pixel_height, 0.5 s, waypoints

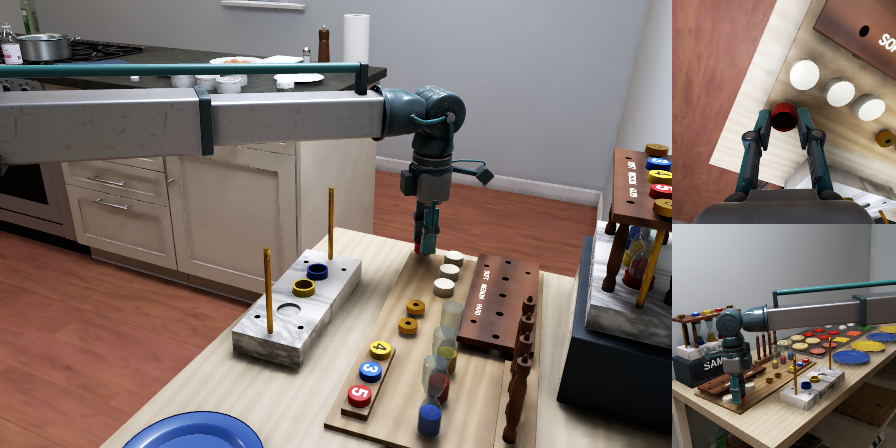R 161 442 866, 0 100 0, 14 0 -99, 32. Base. Camera 488, 1 43 90, 100 -1 0

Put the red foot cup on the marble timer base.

R390227099500487500492 B499500500
